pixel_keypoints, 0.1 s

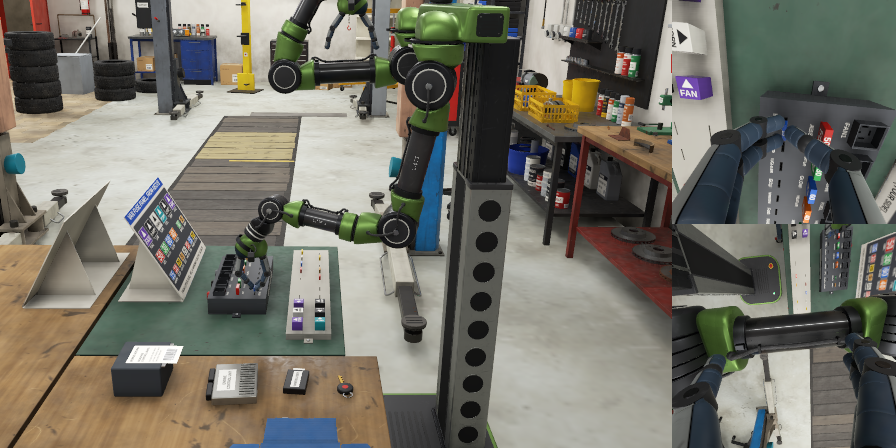R 47 -545 1972, -1 94 34, -100 0 -3, 126, tips 0 -75 146, 12 74 147, -12 74 147. L -232 172 1855, 4 94 33, -100 4 -1, 0, tips 0 9 145, 12 -8 146, -12 -7 146. Base. Camera 1647, 2 -94 -33

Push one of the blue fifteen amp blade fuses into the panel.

R515169500 L415533501415591501422591501t500488494i500508496m500510496 B500500500
